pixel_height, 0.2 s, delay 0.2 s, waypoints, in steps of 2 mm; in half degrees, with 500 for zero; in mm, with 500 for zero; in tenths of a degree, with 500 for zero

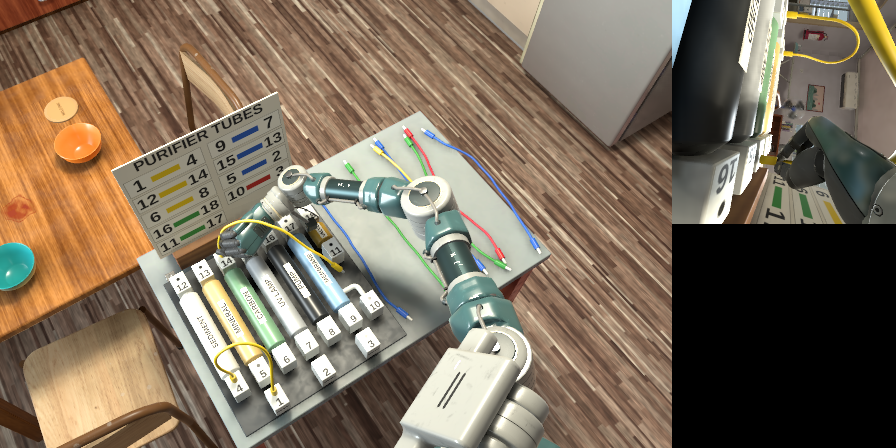R -259 1204 634, -86 51 0, -12 -19 -98, 0, tips 14 37 124, 17 51 125, 7 45 63, -10 43 56, -22 42 51. Base. Camera 2092, 0 87 50, 100 1 0

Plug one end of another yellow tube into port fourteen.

R223252434500500499500t507542475i510458469m500500501r500500500l501500501 B500500500
